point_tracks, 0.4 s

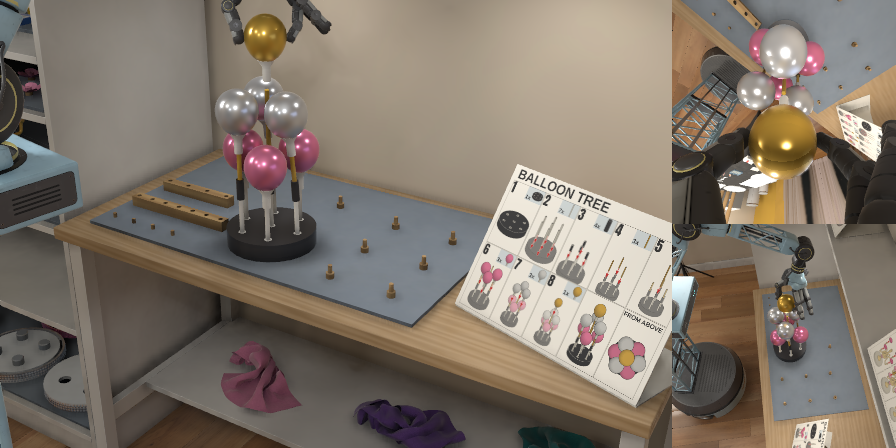R -142 -387 1818, 6 100 1, 99 -6 12, 82, tips 0 -55 176, 30 123 158, 0 50 178, -30 118 163. Camera 910, 0 -90 -43
0: (261.1, -27.6, 1.817)
1: (239.5, 32.7, 1.812)
2: (290.0, 30.8, 1.824)
3: (0.000, -0.055, 0.176)
4: (0.030, 0.123, 0.158)
5: (0.000, 0.050, 0.178)
6: (-0.030, 0.118, 0.163)

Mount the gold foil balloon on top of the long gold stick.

0: (261.2, -16.7, 1.827)
1: (240.5, 43.3, 1.822)
2: (289.4, 41.3, 1.834)
3: (0.000, -0.054, 0.176)
4: (0.030, 0.123, 0.159)
5: (0.000, 0.049, 0.178)
6: (-0.030, 0.123, 0.158)
